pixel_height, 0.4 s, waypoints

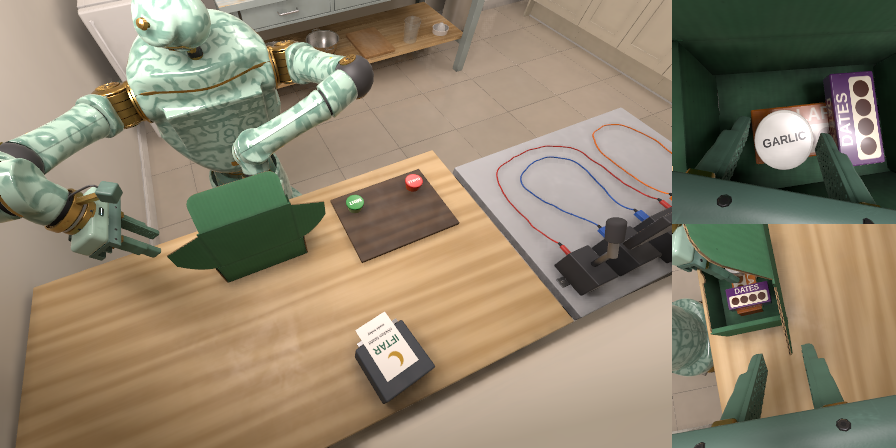R -366 510 290, 41 91 12, 39 -6 -92, 34. L -200 691 434, 3 90 -44, -100 -1 -8, 63. Base. Camera 752, -3 84 54, 100 3 0

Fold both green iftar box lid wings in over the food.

R150241242 L264204134503488506478 B500500500
